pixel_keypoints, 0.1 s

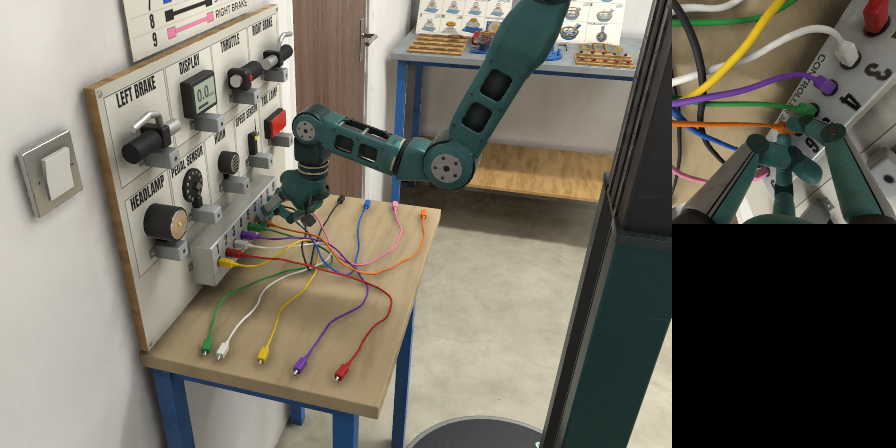R -137 -7 1250, -63 56 54, -72 -68 -14, 21, tips 0 29 104, 11 6 152, -13 7 153. Base. Camera 1511, 0 -87 -50

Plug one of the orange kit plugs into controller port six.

R467442501438499500429486502t500500500i487492492m513493492 B500500500
